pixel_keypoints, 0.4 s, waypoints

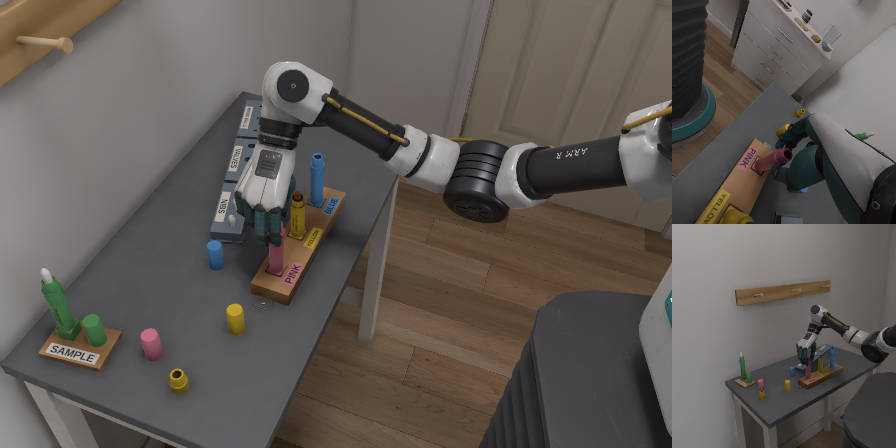R -94 10 991, -5 70 71, -28 67 -68, 21, tips 15 28 124, 24 64 126, 7 64 125, -10 40 66, -21 39 60. Base. Camera 833, 5 -70 -71

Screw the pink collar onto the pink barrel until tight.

R439421501447503492434511510t501511497i499492498m499495498r500500495l501500495 B500500500
